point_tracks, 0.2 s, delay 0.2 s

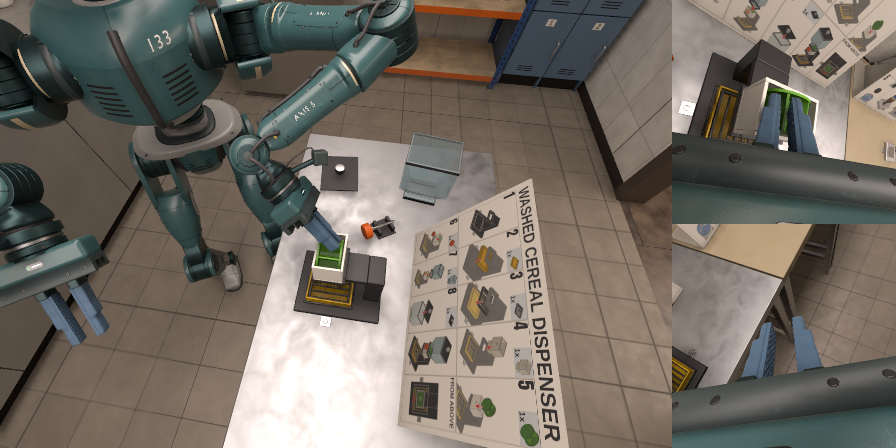R -344 146 437, 33 91 23, -90 38 -23, 20. L -7 32 583, 63 70 33, -13 51 -85, 10. Base. Camera 708, 0 -51 -86
0: (39.3, 251.2, 0.409)
1: (102.2, 322.1, 0.442)
2: (71.2, 335.3, 0.433)
10: (286.6, 192.7, 0.544)
11: (330.0, 244.9, 0.571)
12: (332.3, 235.8, 0.596)
base: (0.000, 0.000, 0.000)

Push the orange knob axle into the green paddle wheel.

0: (39.2, 251.1, 0.409)
1: (102.1, 322.1, 0.442)
2: (71.2, 335.3, 0.433)
10: (280.9, 185.5, 0.538)
11: (324.5, 239.7, 0.562)
12: (327.6, 228.7, 0.594)
